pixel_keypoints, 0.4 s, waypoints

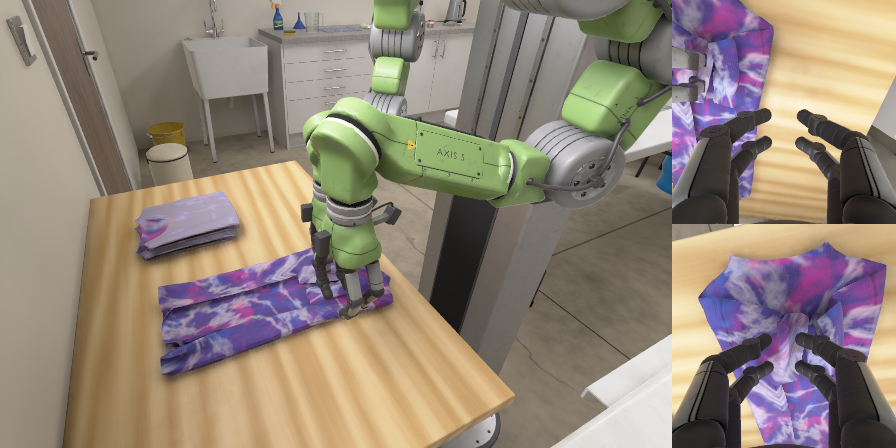R -13 72 738, -1 83 56, 30 54 -79, 25, tips 18 -21 147, 18 21 146, -18 21 146, -18 -21 146. L 15 111 564, -1 83 56, 55 48 -69, 28, tips 18 22 146, 18 -22 146, -18 -22 147, -18 22 147. Base. Camera 518, 1 -82 -57

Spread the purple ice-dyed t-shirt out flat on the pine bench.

R493489516490550518496574512t500501500i500499500m500499500r500501500 L511512500519622497499592503t500500500i500500500m500499500r500500500 B500500500
